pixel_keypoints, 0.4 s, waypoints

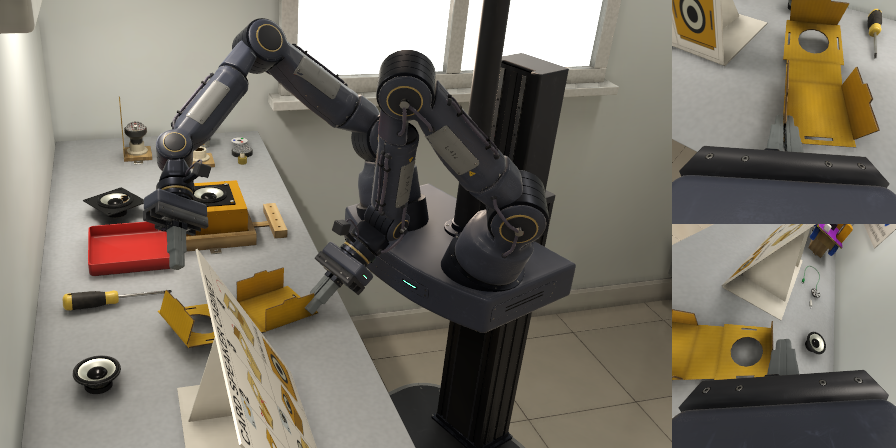R -279 66 1355, 11 90 -43, -67 -25 -70, 0. L -48 155 1474, -66 74 -12, -58 -40 71, 2. Base. Camera 854, 5 -88 -47

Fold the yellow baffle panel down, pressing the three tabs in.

R307473488327565501314566499 L515550500472616499476623502 B500500500
